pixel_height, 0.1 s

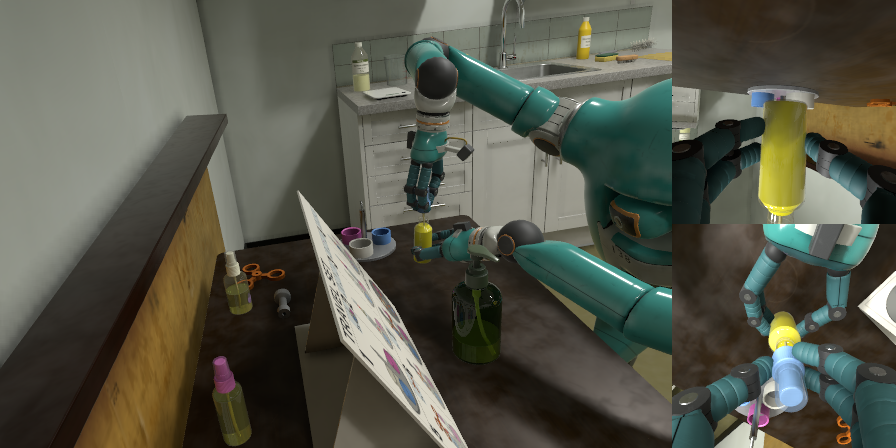R 138 354 895, -10 99 7, -60 -1 -80, 13, tips 0 -15 144, 12 14 145, -12 17 147. L 135 452 893, -53 36 77, -82 0 -57, 28, tips 0 23 144, 12 -22 146, -12 -22 146. Base. Camera 527, -4 39 92, 99 11 0

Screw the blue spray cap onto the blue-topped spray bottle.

R424203169500500500487t500527485i500478489m500476489 L425246075500500500485t500469484i500525490m500526490
